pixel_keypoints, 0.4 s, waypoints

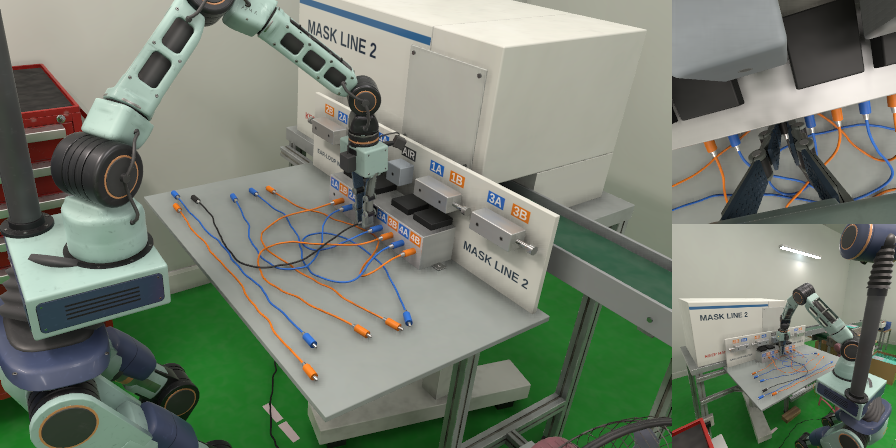R 63 -17 1388, 3 85 53, 55 43 -72, 12. Base. Camera 696, 5 -88 -48

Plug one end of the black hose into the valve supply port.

R526416499519480503532495494 B500500500
